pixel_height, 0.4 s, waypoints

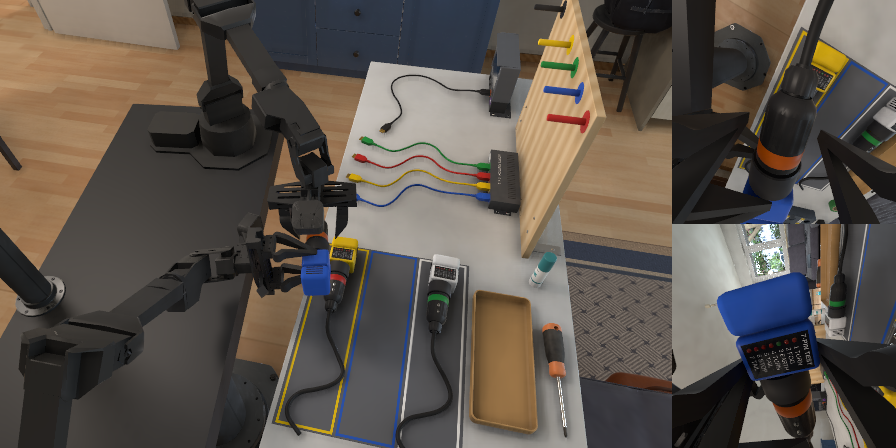R -44 691 474, 100 -6 2, 6 99 -9, 52. L -37 687 531, 5 99 -15, 100 -5 -1, 66. Camera 847, 0 78 63, 100 0 0

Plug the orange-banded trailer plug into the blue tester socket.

R315266152500501509490 L313206215500499499499
